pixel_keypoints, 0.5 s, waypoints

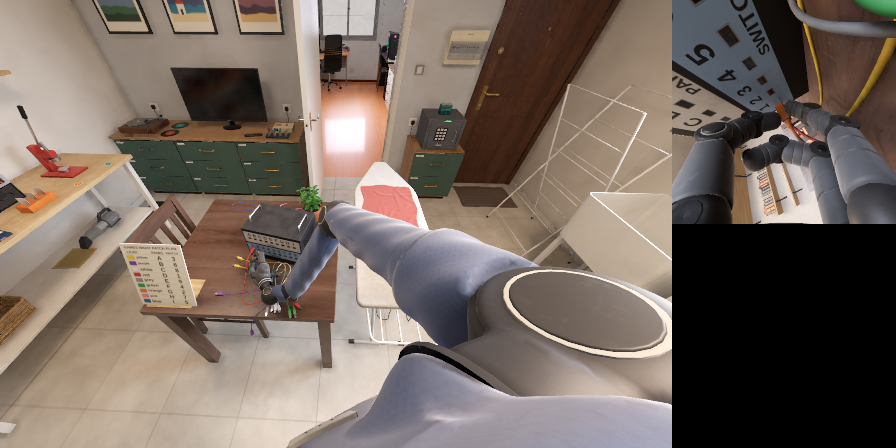R -401 163 1157, -50 -50 71, -42 86 30, 0, tips 0 -15 168, 15 10 177, -15 -25 119. Base. Camera 1731, 0 -72 -69

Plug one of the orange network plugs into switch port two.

R426571506419544504418549504t500506497i500487494m500500500 B500500500
